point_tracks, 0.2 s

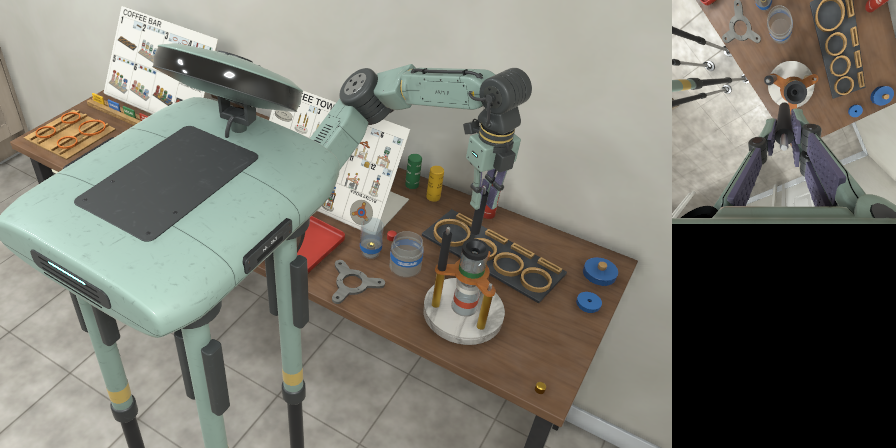R 295 -52 1383, -3 75 66, 89 -28 35, 18. Base. Camera 1253, 2 -75 -66
0: (492.1, 148.1, 1.304)
1: (473.8, 199.6, 1.376)
2: (489.2, 194.6, 1.390)
base: (0.000, 0.000, 0.000)

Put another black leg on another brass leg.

0: (506.1, 170.7, 1.311)
1: (488.9, 220.4, 1.385)
2: (501.8, 215.9, 1.396)
